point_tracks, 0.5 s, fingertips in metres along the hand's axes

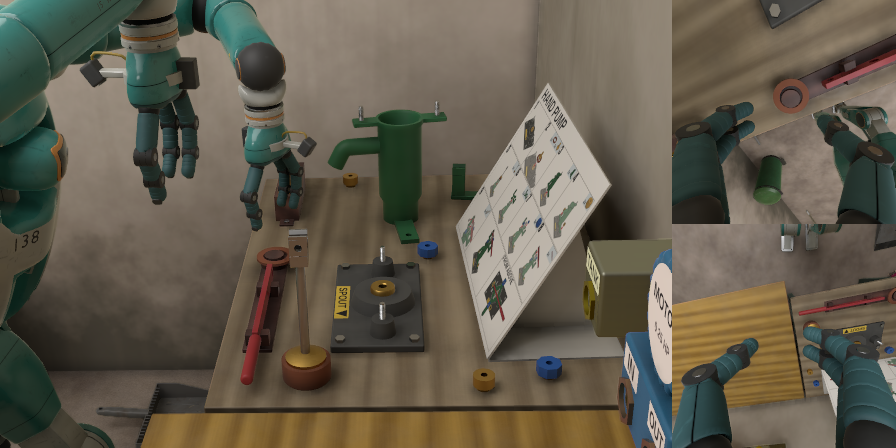R -185 -55 1093, 5 90 44, 18 -44 88, 50, tips 0 -38 146, 12 29 147, -12 29 147. L -100 -24 1563, 5 89 45, -50 41 -76, 70, tips 0 46 145, 12 -41 147, -12 -41 147. Base. Camera 757, -4 -90 -44
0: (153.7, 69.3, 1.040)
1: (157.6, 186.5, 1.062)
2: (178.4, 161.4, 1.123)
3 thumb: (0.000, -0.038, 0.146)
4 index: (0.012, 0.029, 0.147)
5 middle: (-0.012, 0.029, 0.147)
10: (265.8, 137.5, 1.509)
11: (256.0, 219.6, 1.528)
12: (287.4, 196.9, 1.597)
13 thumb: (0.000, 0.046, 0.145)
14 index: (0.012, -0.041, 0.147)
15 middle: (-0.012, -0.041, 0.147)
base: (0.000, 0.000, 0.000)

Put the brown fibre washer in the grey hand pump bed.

0: (118.6, 88.3, 0.986)
1: (127.8, 206.4, 1.019)
2: (143.6, 187.9, 1.059)
3 thumb: (0.000, -0.019, 0.143)
4 index: (0.012, 0.017, 0.145)
5 middle: (-0.012, 0.017, 0.145)
10: (266.9, 155.7, 1.512)
11: (256.7, 236.9, 1.533)
12: (288.7, 214.4, 1.599)
13 thumb: (0.000, 0.043, 0.145)
14 index: (0.012, -0.042, 0.147)
15 middle: (-0.012, -0.042, 0.147)
